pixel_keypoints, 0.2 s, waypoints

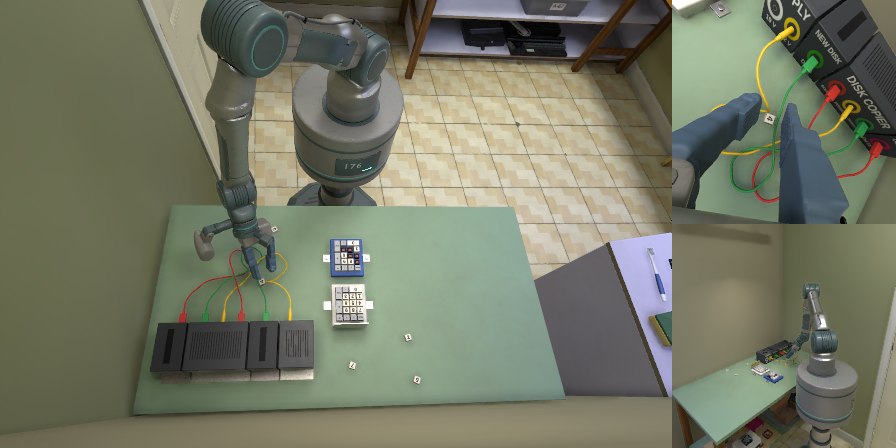R -213 136 980, 11 87 49, -82 36 -45, 28. Base. Camera 1039, 6 -43 -90

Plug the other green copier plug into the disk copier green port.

R413515535432567522416577524 B500500500
